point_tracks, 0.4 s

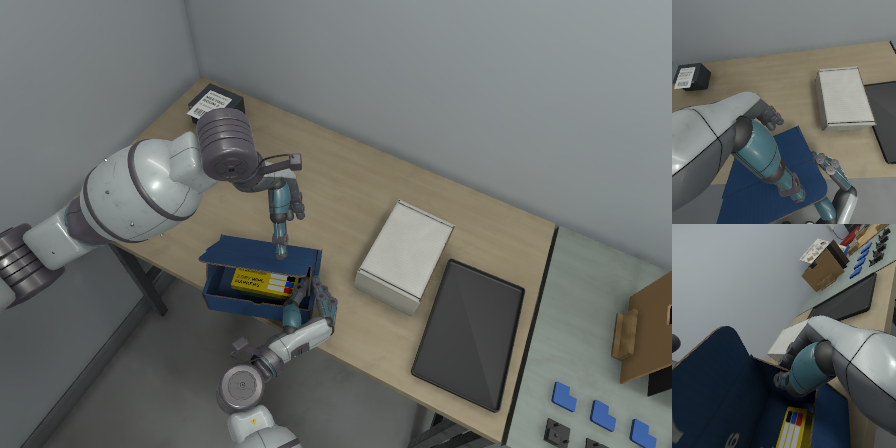R -51 131 939, 3 -74 67, 100 8 4, 0, tips 24 45 153, 29 64 155, 6 65 153. L -91 11 860, 16 85 50, -13 52 -85, 116, tips 21 10 153, 29 -127 154, 6 -126 154. Base. Camera 987, 8 -54 -84
0: (306.9, 336.3, 0.859)
1: (306.5, 284.3, 0.938)
2: (315.9, 285.0, 0.939)
3: (0.024, 0.045, 0.153)
4: (0.029, 0.064, 0.155)
5: (0.006, 0.065, 0.153)
10: (274.1, 172.3, 0.800)
11: (279.9, 248.3, 0.802)
12: (295.0, 211.1, 0.917)
13: (0.021, 0.010, 0.153)
14: (0.029, -0.127, 0.154)
15: (0.006, -0.126, 0.154)
base: (0.000, 0.000, 0.000)

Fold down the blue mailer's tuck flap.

0: (307.0, 336.5, 0.859)
1: (306.4, 284.5, 0.939)
2: (315.9, 285.2, 0.939)
3: (0.027, 0.054, 0.150)
4: (0.029, 0.054, 0.152)
10: (273.2, 172.5, 0.833)
11: (286.3, 244.0, 0.811)
12: (297.7, 217.2, 0.937)
